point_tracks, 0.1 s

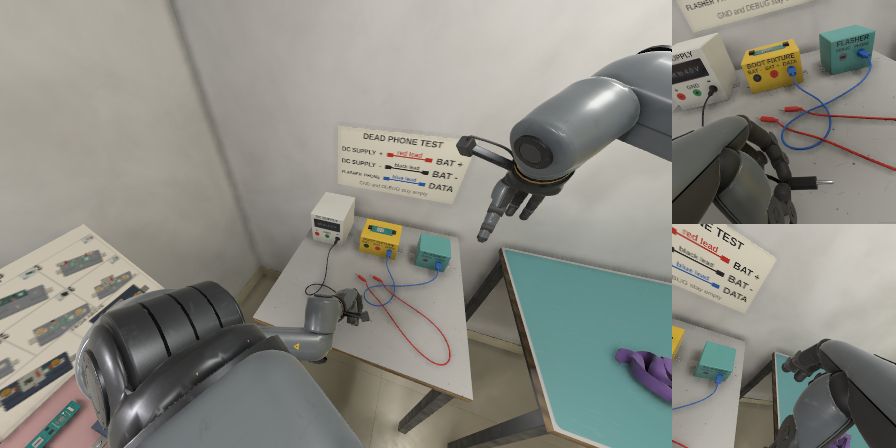R 306 -7 430, 0 76 65, 72 -45 53, 96, tips 17 -13 122, 29 106 123, 6 107 125, -18 107 121. L 68 276 681, 37 76 54, -12 61 -78, 0, tips 17 -35 107, 24 -52 109, 6 -45 66, -13 -42 59. Base. Head 46 41. Camera 699, 0 -76 -65
0: (529.7, 160.7, 0.352)
1: (483.1, 233.9, 0.399)
2: (504.1, 207.0, 0.460)
3: (0.017, -0.013, 0.122)
4: (0.029, 0.106, 0.123)
5: (0.006, 0.107, 0.125)
6: (-0.018, 0.107, 0.121)
10: (343.4, 290.1, 0.616)
11: (357.1, 316.8, 0.673)
12: (357.4, 310.7, 0.688)
13: (0.017, -0.035, 0.107)
14: (0.024, -0.052, 0.109)
15: (0.006, -0.045, 0.066)
16: (-0.013, -0.042, 0.059)
base: (0.000, 0.000, 0.000)
head: (0.805, 0.708)

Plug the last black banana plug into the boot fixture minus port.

0: (529.8, 160.7, 0.352)
1: (483.2, 233.8, 0.399)
2: (504.2, 207.0, 0.461)
10: (345.2, 278.1, 0.611)
11: (358.4, 305.5, 0.669)
12: (357.3, 299.8, 0.686)
13: (0.018, -0.038, 0.106)
14: (0.024, -0.047, 0.106)
15: (0.006, -0.045, 0.067)
16: (-0.014, -0.042, 0.058)
